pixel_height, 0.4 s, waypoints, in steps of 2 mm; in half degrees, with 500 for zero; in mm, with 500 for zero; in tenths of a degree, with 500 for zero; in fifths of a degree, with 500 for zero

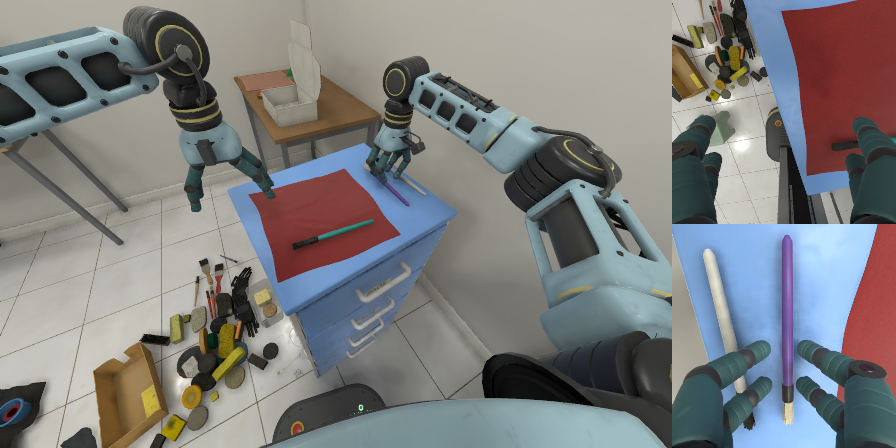R 135 364 498, 0 100 -1, -88 -1 -48, 21, tips 19 -19 131, 19 19 131, -19 19 131, -19 -19 131. L -194 281 324, 0 100 0, 97 0 26, 112, tips 19 66 131, 19 -66 131, -19 -66 131, -19 66 131. Base. Head -15 49. Camera 1348, 0 75 66, 100 0 0

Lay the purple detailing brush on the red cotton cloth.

R384179481500499500500t500499500i500500500m500500500r500500500 L233192533500500500500 B500500500
